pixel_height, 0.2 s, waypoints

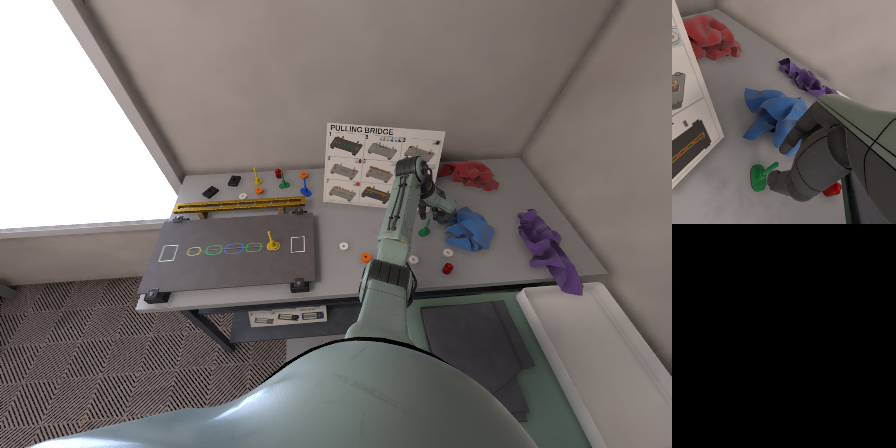R 327 732 612, 0 100 7, 100 1 -5, 16, tips 20 32 149, 20 80 150, 8 52 90, -13 48 80. Base. Head 18 52. Camera 829, 0 79 62, 100 0 0

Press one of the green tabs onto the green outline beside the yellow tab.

R428220071499500499496t500504500i501494499m500500499r500500498
